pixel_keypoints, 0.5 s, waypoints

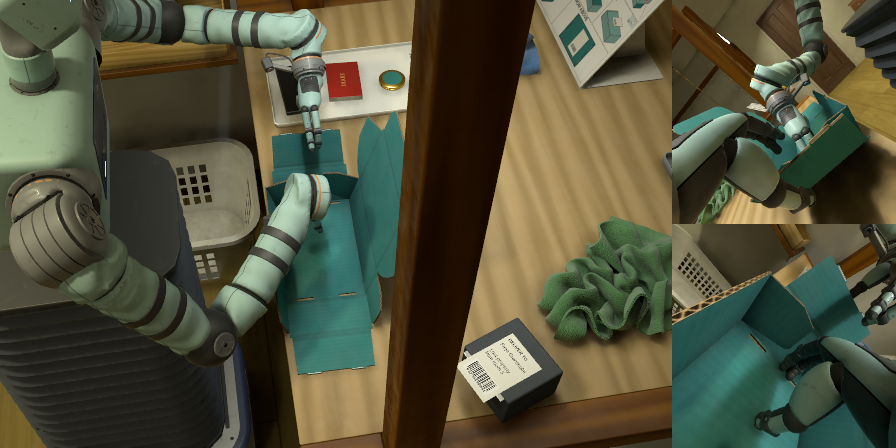R -34 -19 1614, 18 58 79, -3 -80 60, 51, tips 12 7 104, 18 72 105, 3 70 105. L -48 -167 1617, 8 89 46, -15 -44 88, 61, tips 13 -6 105, 17 -87 105, 4 -73 105. Base. Camera 2082, -1 -61 -79

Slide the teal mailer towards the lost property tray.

R470429504482504508482470501t507514499i499495500m500500500 L468280501472361498477380504t500493500i500499500m500509500 B501501500
